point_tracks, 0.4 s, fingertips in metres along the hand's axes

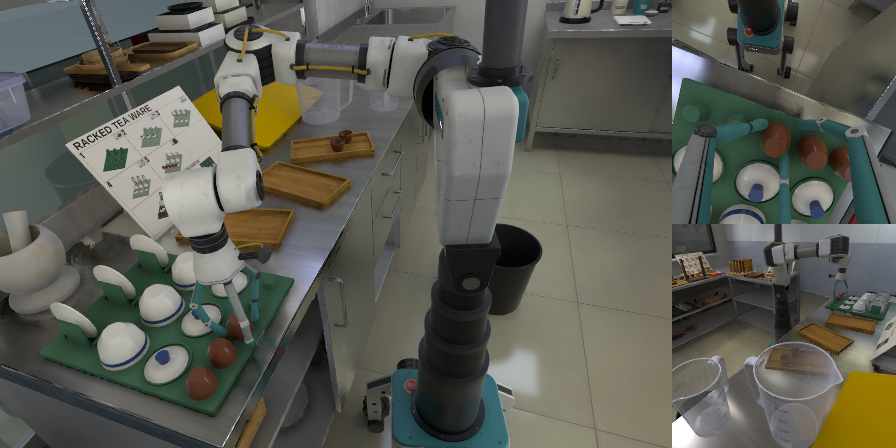R -177 198 766, 12 83 55, -49 53 -69, 54, tips 0 -34 200, 27 16 199, -30 18 199. Base. Camera 1475, -9 -80 -59
0: (223.8, 280.7, 0.700)
1: (253.4, 314.7, 0.792)
2: (227.9, 342.8, 0.741)
3 thumb: (0.000, -0.034, 0.200)
4 index: (0.027, 0.016, 0.199)
5 middle: (-0.030, 0.018, 0.199)
base: (0.000, 0.000, 0.000)

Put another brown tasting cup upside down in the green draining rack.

0: (221.2, 273.2, 0.690)
1: (251.9, 308.2, 0.783)
2: (224.9, 337.2, 0.730)
3 thumb: (0.000, -0.036, 0.200)
4 index: (0.031, 0.018, 0.200)
5 middle: (-0.031, 0.018, 0.199)
